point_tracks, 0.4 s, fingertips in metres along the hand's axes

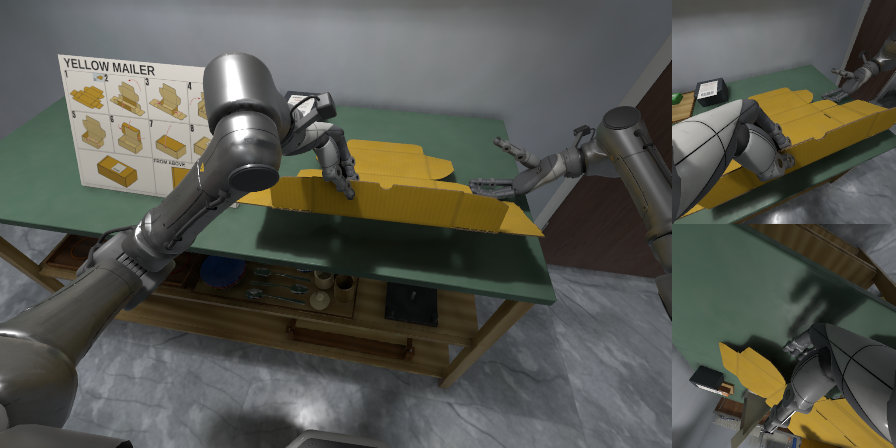R 351 -140 744, -93 -33 15, -15 71 69, 104, tips 9 -10 133, 25 112 135, 6 113 135, -11 113 132. L 24 -61 533, 44 73 51, -22 65 -73, 0, tips 17 -38 133, 24 -52 135, 6 -51 134, -11 -50 131. Base. Camera 563, 0 -65 -76
0: (538.3, 178.9, 0.726)
1: (498.8, 139.1, 0.702)
2: (473.8, 183.8, 0.787)
3 thumb: (0.009, -0.010, 0.133)
4 index: (0.025, 0.112, 0.135)
5 middle: (0.006, 0.113, 0.135)
6 ring: (-0.011, 0.113, 0.132)
10: (314.9, 121.8, 0.471)
11: (347.9, 189.7, 0.526)
12: (350.2, 183.0, 0.540)
13 thumb: (0.017, -0.038, 0.133)
14 index: (0.024, -0.052, 0.135)
15 middle: (0.006, -0.051, 0.134)
16 ring: (-0.011, -0.050, 0.131)
base: (0.000, 0.000, 0.000)

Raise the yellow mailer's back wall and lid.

0: (510.0, 173.3, 0.739)
1: (470.0, 134.5, 0.713)
2: (448.5, 179.1, 0.797)
3 thumb: (0.009, -0.009, 0.133)
10: (314.7, 121.8, 0.472)
11: (347.8, 189.6, 0.526)
12: (350.1, 182.9, 0.541)
13 thumb: (0.018, -0.071, 0.117)
14 index: (0.019, -0.031, 0.124)
15 middle: (0.005, -0.040, 0.127)
16 ring: (-0.011, -0.048, 0.130)
